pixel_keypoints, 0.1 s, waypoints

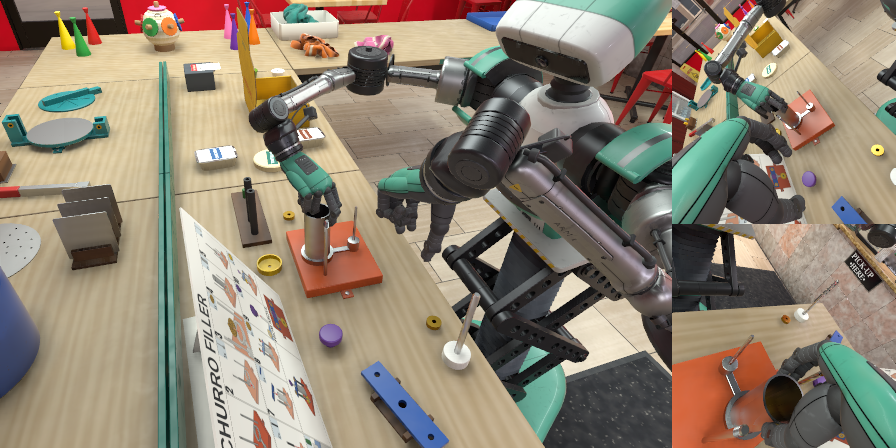R -39 -22 914, -1 78 62, 79 39 -47, 50, tips 16 14 124, 24 79 126, 6 79 125, -10 43 56, -22 42 51. L 108 18 585, -3 79 62, 33 59 -74, 45, tips 15 -17 124, 23 -77 125, 6 -77 125, -10 -40 66, -21 -39 59. Base. Camera 690, 4 -78 -62

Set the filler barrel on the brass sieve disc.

R482411499471477496493493503t500504499i500497499m500497499r500499500l501499500 L594400499591542497567495502t500501500i500500500m500499500r500500500l500500499 B500500500
